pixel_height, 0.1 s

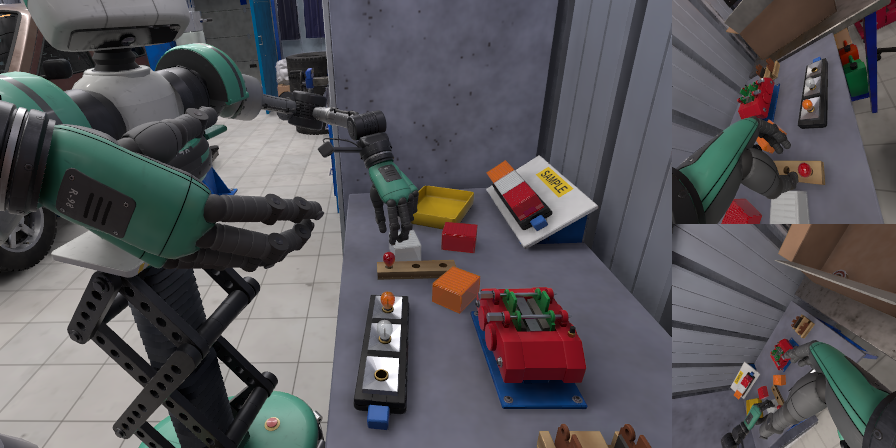R -73 105 316, 47 14 87, 66 60 -45, 96, tips 15 -12 123, 21 106 124, 4 106 125, -13 107 122, -28 104 102. L 77 409 755, 1 100 0, -42 1 91, 36, tips 15 -21 124, 23 -72 126, 6 -72 125, -10 -40 66, -22 -39 59. Base. Camera 513, -3 45 89, 100 8 0

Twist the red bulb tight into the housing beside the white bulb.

R253166408t500500500i500500500r500500500 L388236090500498501499t500500500i500499500m500500500r500500500l500500500 B500500500
